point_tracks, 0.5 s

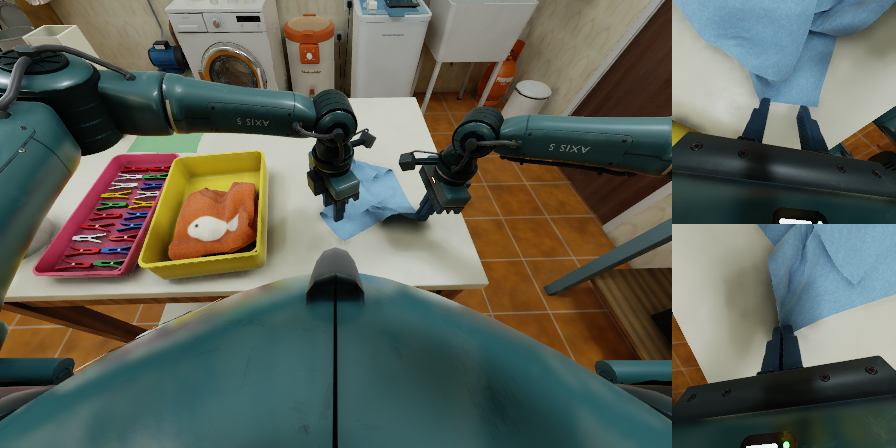R 191 -21 555, -13 57 81, -12 -82 56, 2. L -6 -33 534, -1 57 82, 48 72 -50, 36. Base. Head 0 55. Camera 1354, 0 -57 -82
0: (448.3, 173.8, 0.458)
1: (422.9, 217.4, 0.549)
2: (419.8, 209.6, 0.561)
10: (332.0, 164.4, 0.435)
11: (338.6, 216.8, 0.520)
12: (326.0, 198.5, 0.547)
base: (0.000, 0.000, 0.000)
head: (-0.002, 0.960)

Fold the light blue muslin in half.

0: (464.2, 176.6, 0.464)
1: (424.4, 217.1, 0.550)
2: (421.7, 209.8, 0.561)
10: (346.0, 185.0, 0.433)
11: (350.3, 233.4, 0.519)
12: (335.8, 214.6, 0.546)
head: (-0.003, 0.959)
